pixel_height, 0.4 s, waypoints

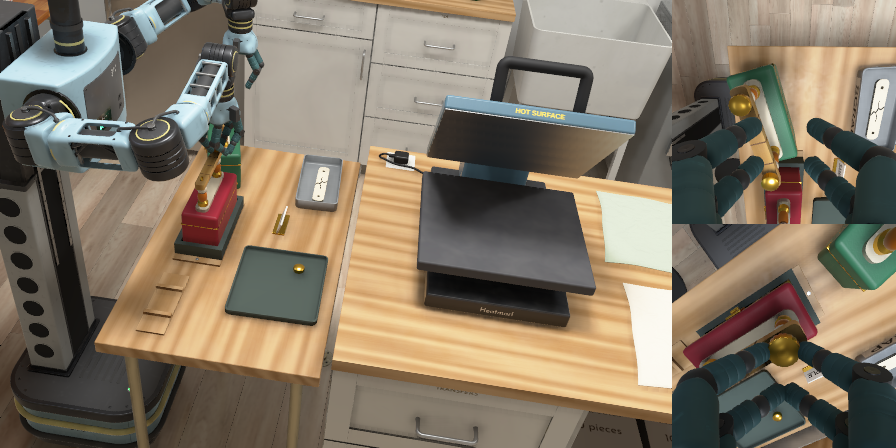R -190 880 1383, 0 100 0, 62 0 78, 18, tips 18 -17 130, 19 17 130, -19 6 127, -19 -5 126. L -174 829 1636, 0 100 0, 99 0 -13, 35, tips 18 26 131, 19 -25 131, -19 -25 131, -19 25 131. Base. Camera 1090, 5 61 79, 100 -9 0

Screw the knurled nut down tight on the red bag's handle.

R214148210500598500485t500514495i500478491m500490495r500509496 L239078262t500499500i500500500m500500500r500500500 B500500500
